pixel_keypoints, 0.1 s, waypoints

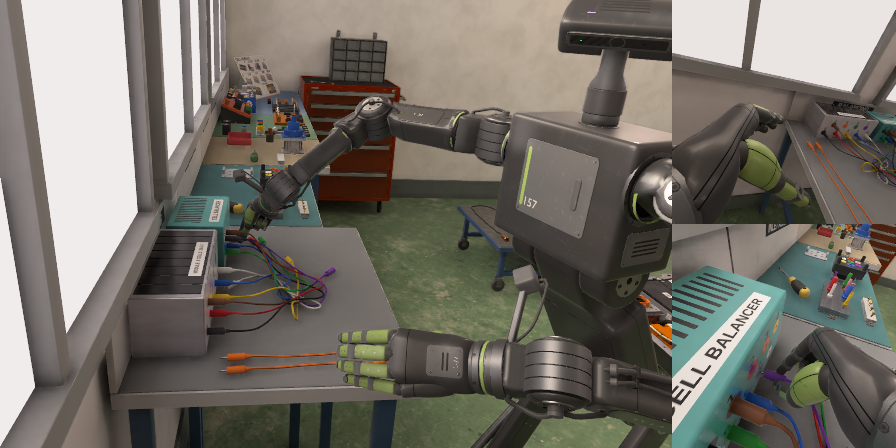R -245 31 1426, -50 83 27, -13 -37 92, 1, tips 13 35 124, 16 56 126, 6 46 63, -10 43 56, -22 42 51. L 66 163 729, -38 19 91, 92 18 34, 96, tips 15 12 123, 21 -106 124, 4 -106 125, -13 -107 122, -28 -104 102. Base. Camera 602, 6 -93 -36

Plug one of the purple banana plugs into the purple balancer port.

R425458499404518501404515496t505519493i503482493m500499500r500500500l501499501 L597685499 B500500500
